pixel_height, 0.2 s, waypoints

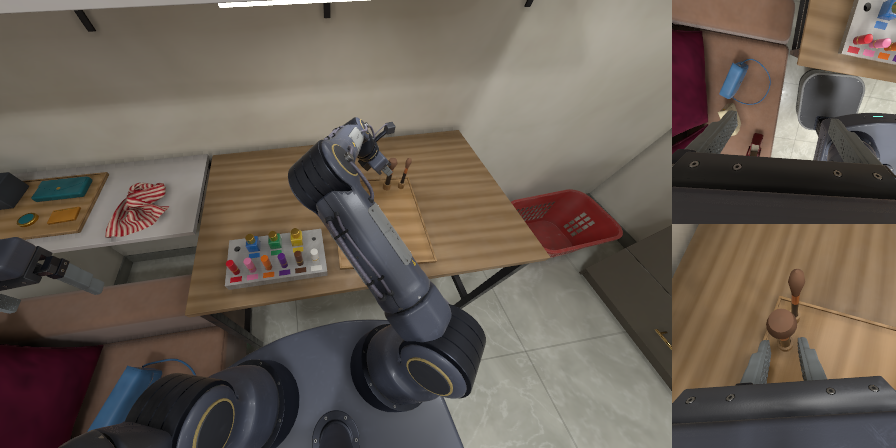R 167 589 629, 55 79 27, 45 -1 -89, 32. L -444 383 127, 0 100 0, 97 0 24, 110. Camera 705, 0 83 56, 100 0 0

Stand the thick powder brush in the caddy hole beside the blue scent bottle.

R387170098501500500500 L051294322500500500500
